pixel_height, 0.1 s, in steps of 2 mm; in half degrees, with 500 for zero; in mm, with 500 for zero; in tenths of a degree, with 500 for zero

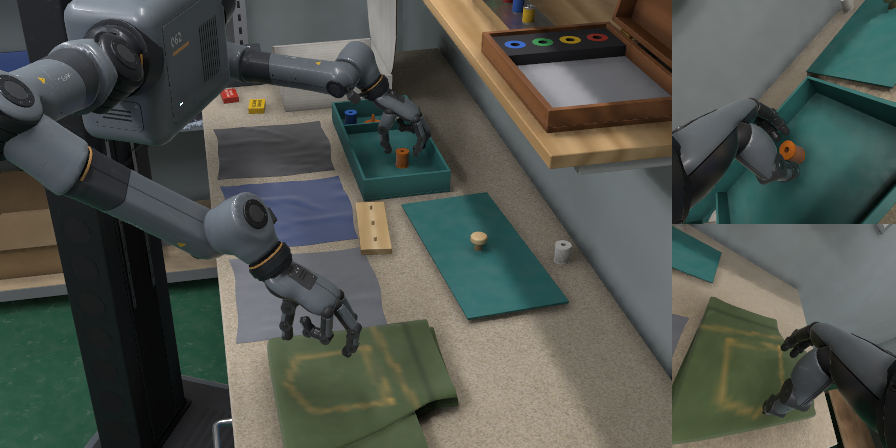R -49 880 1099, 0 100 0, 95 0 -31, 80, tips 17 -2 123, 28 95 125, 6 95 125, -13 40 67. L 122 954 1852, 0 100 1, -100 0 10, 45, tips 17 -16 123, 26 -77 125, 6 -78 124, -13 -40 67. Base. Camera 1805, -1 53 85, 100 3 0

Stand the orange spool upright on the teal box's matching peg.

R317336463500500500499t500500500i500500500m500500500r500500500 L402150422500500500494t500497500i500503500m500503500r500500499 B500500500
